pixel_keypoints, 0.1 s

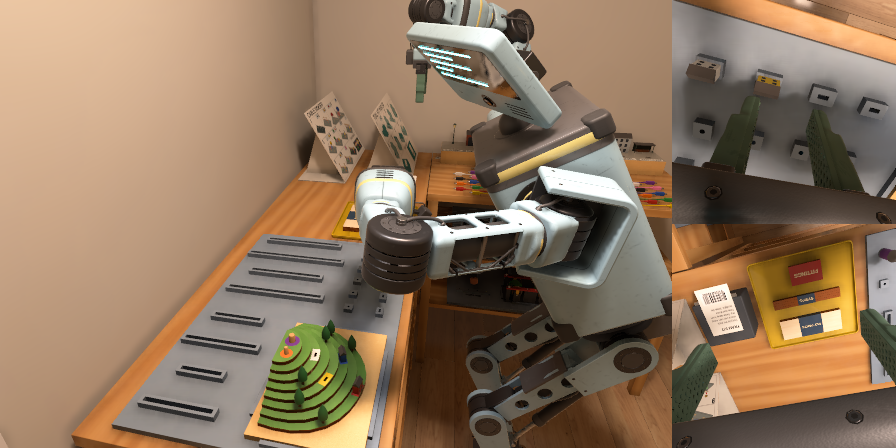R 235 -360 1218, 2 89 46, -23 45 -86, 110. L 113 97 1022, 2 89 45, -19 45 -87, 37. Base. Camera 635, -2 -89 -46

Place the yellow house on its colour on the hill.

R586235499 L551496519547573519550554518 B500500500
